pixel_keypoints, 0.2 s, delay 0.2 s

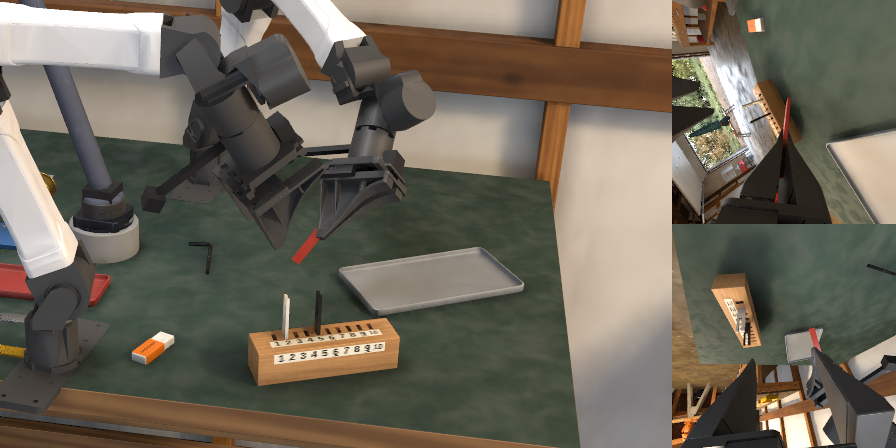R -91 3 1361, 39 65 65, -48 -46 75, 75. L -17 9 1494, -22 88 -42, 45 47 76, 3. Camera 755, 5 -90 -43

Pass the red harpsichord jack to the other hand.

R366476486424618473402563481 L493337518497458523488452526
